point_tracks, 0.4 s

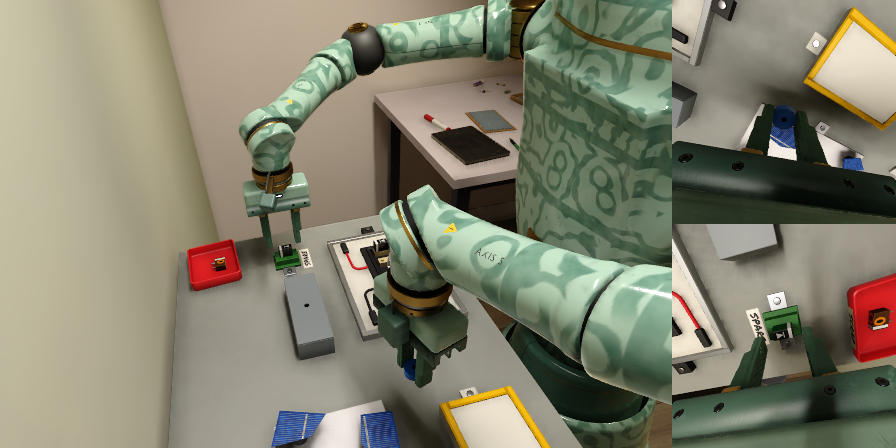R -100 26 875, 6 82 57, -97 18 -16, 42. L 98 177 578, 6 81 58, 52 47 -72, 25. Base. Camera 576, -6 -82 -57
0: (273.5, 181.6, 0.806)
1: (298.3, 233.8, 0.880)
2: (265.6, 240.0, 0.870)
10: (417.7, 295.6, 0.509)
11: (425.2, 378.1, 0.562)
12: (402.2, 353.3, 0.594)
base: (0.000, 0.000, 0.000)

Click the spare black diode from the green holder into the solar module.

0: (275.7, 193.9, 0.821)
1: (300.0, 244.2, 0.895)
2: (267.9, 250.4, 0.885)
10: (417.8, 295.5, 0.509)
11: (422.9, 375.5, 0.565)
12: (404.4, 355.5, 0.591)
